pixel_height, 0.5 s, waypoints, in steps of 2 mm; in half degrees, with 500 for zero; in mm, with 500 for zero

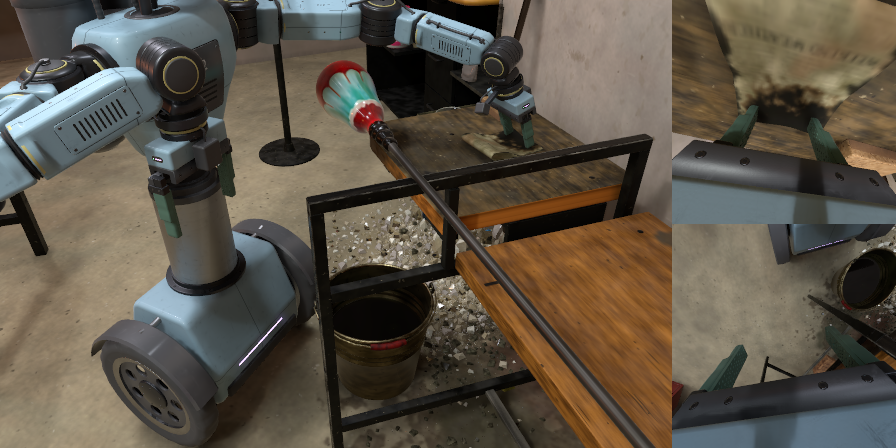R -223 431 696, 0 100 0, 50 0 87, 110. L 396 594 1211, 32 94 12, -36 0 93, 70. Camera 1230, -3 56 83, 100 6 0

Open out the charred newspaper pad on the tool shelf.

R201206400500500500500 L518136315500500500500
